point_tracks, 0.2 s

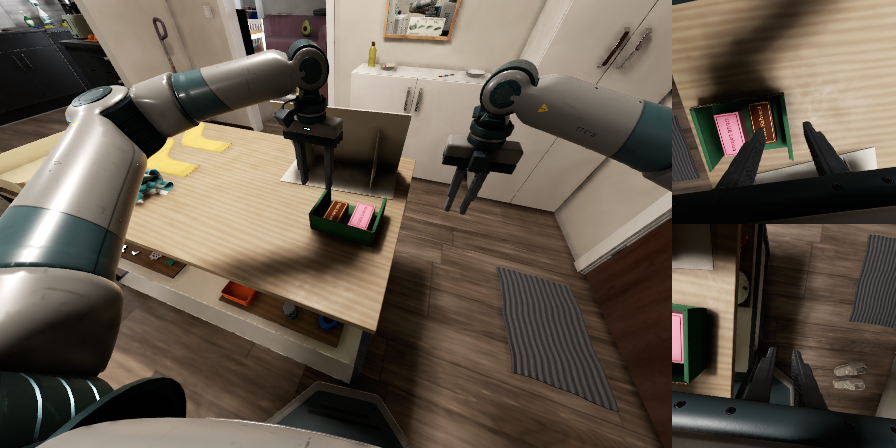R 297 -43 555, 4 71 71, 93 23 -28, 24. L -52 -114 601, 1 69 73, -93 -26 26, 59. Base. Camera 496, 0 -69 -72
0: (474.2, 162.1, 0.470)
1: (445.4, 203.7, 0.561)
2: (464.5, 207.4, 0.549)
10: (312.2, 137.3, 0.514)
11: (302.6, 177.3, 0.611)
12: (329.4, 183.7, 0.591)
base: (0.000, 0.000, 0.000)

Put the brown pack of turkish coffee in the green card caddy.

0: (473.9, 162.1, 0.470)
1: (445.2, 203.7, 0.562)
2: (464.3, 207.4, 0.549)
10: (291.4, 125.2, 0.502)
11: (284.8, 168.0, 0.599)
12: (311.5, 174.3, 0.579)
